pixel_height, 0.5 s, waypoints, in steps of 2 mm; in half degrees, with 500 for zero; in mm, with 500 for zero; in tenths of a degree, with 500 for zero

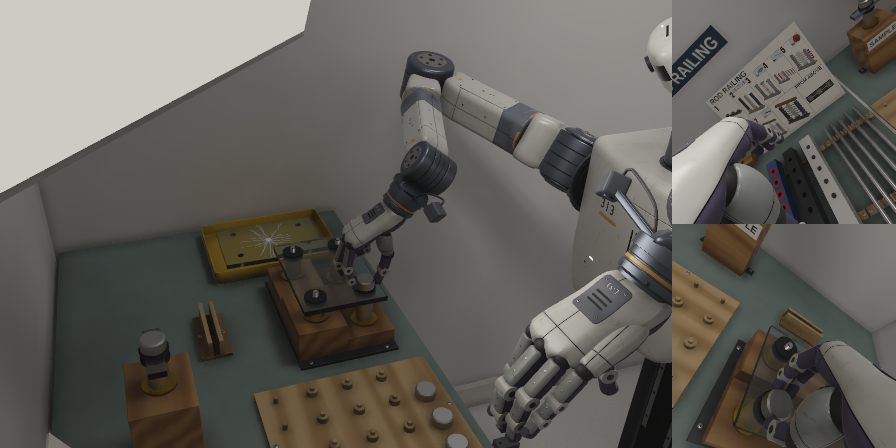R 55 672 973, 0 100 -1, -98 0 -18, 26, tips 16 26 124, 24 67 126, 6 67 125, -10 43 56, -22 42 51. L 209 460 470, 0 100 0, 96 0 30, 96, tips 15 12 123, 21 -106 124, 4 -106 125, -13 -107 122, -28 -104 102. Base. Camera 1596, 0 50 87, 100 0 0

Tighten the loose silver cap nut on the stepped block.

R364278461500635499485t503517495i498492497m500493497r500499500l500500500 L555397568500500500500 B500500500
